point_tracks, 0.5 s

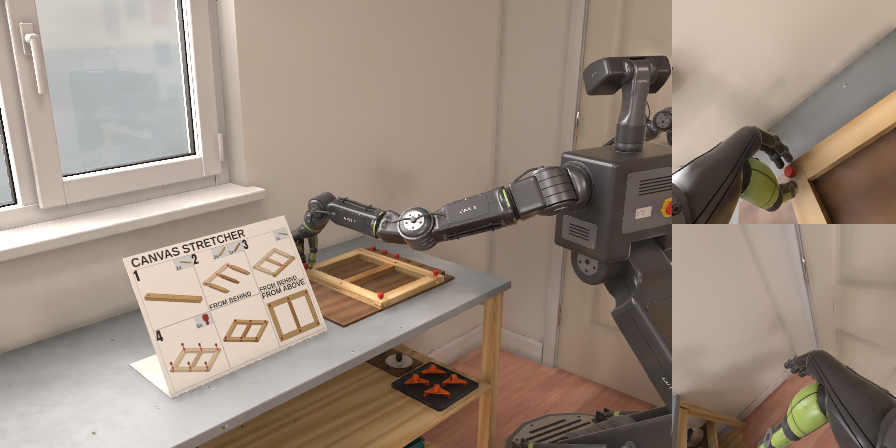R 849 -219 2051, -78 60 20, 17 -9 98, 96, tips 15 -12 123, 21 106 124, 4 106 125, -13 107 122, -28 104 102. L -89 113 1873, 2 96 29, 67 20 -71, 24, tips 15 -27 125, 25 -66 126, 6 -66 125, -10 -42 57, -22 -41 52. Base. Camera 712, -2 -95 -30
0: (631.6, 131.6, 2.027)
1: (603.5, 154.8, 1.994)
2: (595.1, 155.2, 2.108)
3: (0.015, -0.012, 0.123)
4: (0.021, 0.106, 0.124)
5: (0.004, 0.106, 0.125)
6: (-0.013, 0.107, 0.122)
7: (-0.028, 0.104, 0.102)
10: (303.1, 222.6, 1.838)
11: (309.4, 263.5, 1.857)
12: (299.8, 259.8, 1.889)
13: (0.015, -0.027, 0.125)
14: (0.025, -0.066, 0.126)
15: (0.006, -0.066, 0.125)
16: (-0.010, -0.042, 0.057)
17: (-0.022, -0.041, 0.052)
base: (0.000, 0.000, 0.000)

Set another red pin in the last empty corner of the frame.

0: (631.7, 131.6, 2.027)
1: (603.6, 154.9, 1.994)
2: (595.2, 155.2, 2.108)
10: (308.0, 216.1, 1.838)
11: (314.6, 257.2, 1.856)
12: (304.4, 253.4, 1.890)
13: (0.015, -0.026, 0.124)
14: (0.024, -0.067, 0.126)
15: (0.006, -0.069, 0.125)
16: (-0.010, -0.041, 0.065)
17: (-0.021, -0.040, 0.059)
